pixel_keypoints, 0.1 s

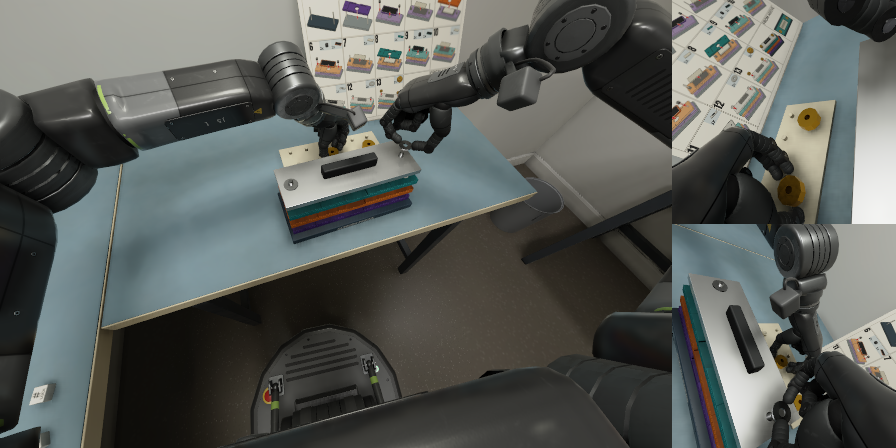R 123 -139 401, -5 49 87, -86 -46 21, 9, tips 17 30 107, 18 63 109, 6 45 65, -10 42 58, -22 41 53. L -10 -172 525, -5 49 87, -49 75 -45, 36, tips 15 -22 124, 24 -72 125, 7 -73 125, -10 -41 66, -21 -39 59. Base. Camera 402, 4 -49 -87

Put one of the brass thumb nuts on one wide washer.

R591291539570394531560388526t500503498i500494497m500500500r500500500l500500500 L497319508490400510500382503t500495500i500505500m500504500r500500500l500500500 B500500500
